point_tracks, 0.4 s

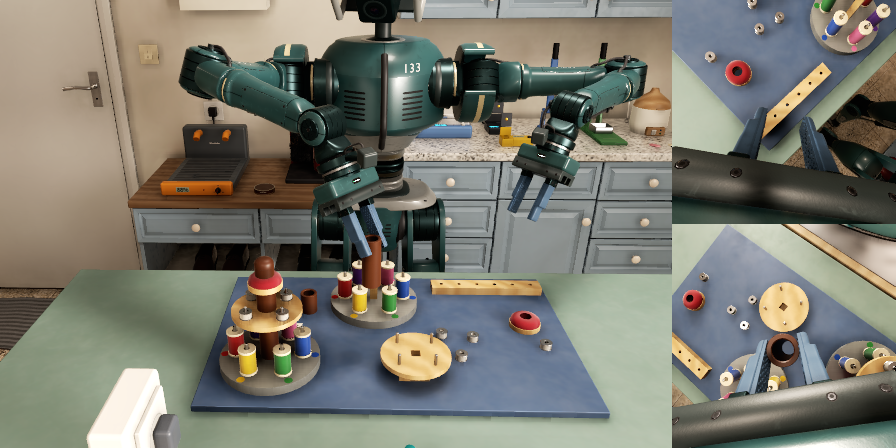R 58 35 950, 38 92 5, -67 32 -68, 31. L 364 -26 1134, -39 91 14, -55 -35 76, 38. Base. Camera 643, -1 -91 -42
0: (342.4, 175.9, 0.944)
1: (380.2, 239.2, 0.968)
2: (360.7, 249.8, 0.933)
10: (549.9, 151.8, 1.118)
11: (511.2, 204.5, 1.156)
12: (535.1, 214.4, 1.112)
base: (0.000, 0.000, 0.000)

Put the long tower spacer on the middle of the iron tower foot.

0: (346.2, 125.6, 0.983)
1: (377.1, 190.0, 0.996)
2: (369.7, 193.4, 0.983)
10: (549.9, 151.8, 1.118)
11: (511.2, 204.5, 1.157)
12: (535.1, 214.4, 1.112)
